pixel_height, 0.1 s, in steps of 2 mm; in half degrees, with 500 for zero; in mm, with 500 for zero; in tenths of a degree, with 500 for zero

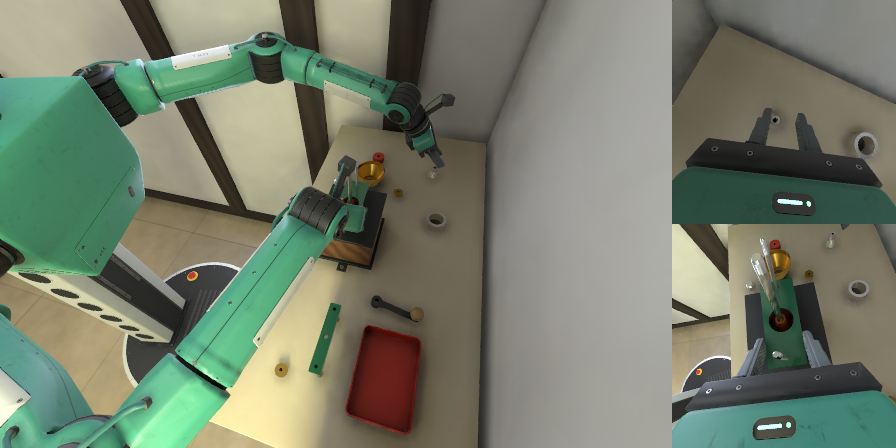R -12 521 419, 19 76 62, 96 0 -29, 55. L 252 593 665, 57 82 -4, -5 -1 -100, 36. Base. Camera 1474, -5 80 60, 100 6 0

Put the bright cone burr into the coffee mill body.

R345212478500500500490 L437157439
